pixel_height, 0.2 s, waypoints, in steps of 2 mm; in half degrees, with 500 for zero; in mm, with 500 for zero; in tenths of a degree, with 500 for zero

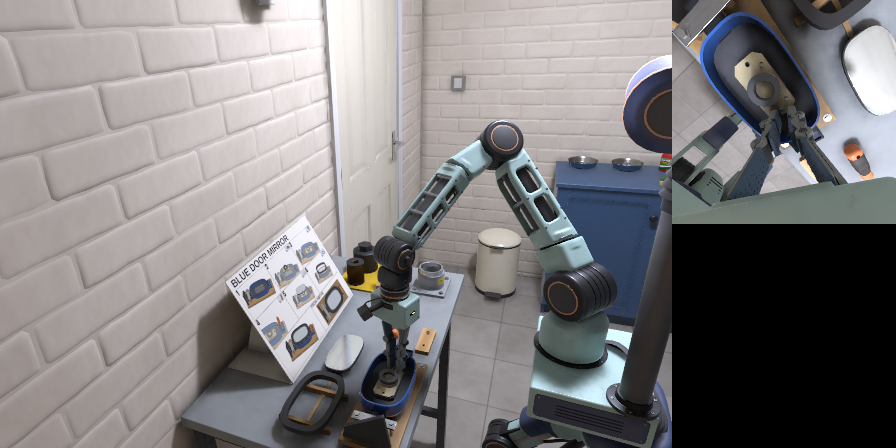R 99 731 863, 1 100 0, -71 1 70, 13. Base. Camera 1601, -2 40 92, 100 6 0

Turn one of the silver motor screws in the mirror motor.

R394359435499447501500
